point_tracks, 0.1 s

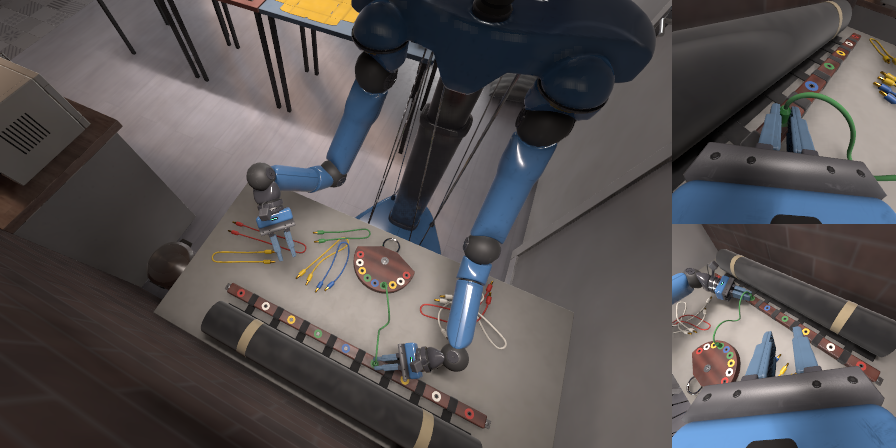R -138 84 857, 28 94 18, -94 30 -14, 27. L 131 427 938, -90 24 36, -7 -90 43, 14. Base. Camera 1080, -1 -43 -90
0: (272.2, 212.4, 0.835)
1: (293.7, 250.4, 0.860)
2: (277.6, 255.7, 0.854)
10: (416.8, 359.1, 0.894)
11: (377.1, 356.3, 0.945)
12: (378.5, 368.5, 0.930)
base: (0.000, 0.000, 0.000)

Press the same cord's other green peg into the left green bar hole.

0: (272.3, 212.2, 0.835)
1: (293.8, 250.2, 0.860)
2: (277.7, 255.5, 0.854)
10: (416.8, 358.8, 0.895)
11: (376.9, 353.3, 0.949)
12: (378.9, 370.8, 0.928)
